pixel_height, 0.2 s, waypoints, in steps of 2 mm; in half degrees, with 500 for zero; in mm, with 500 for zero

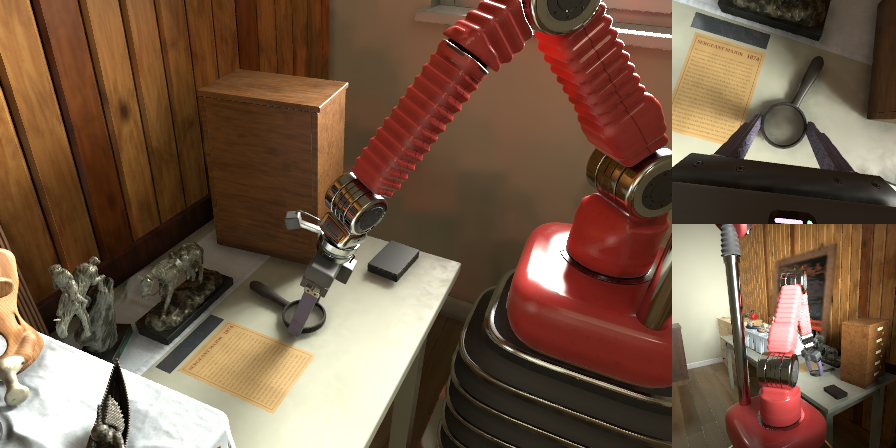R -46 658 739, -31 94 11, 32 -1 95, 84. Camera 1416, 1 53 85, 100 -2 0

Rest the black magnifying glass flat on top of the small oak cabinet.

R304302390500500500496
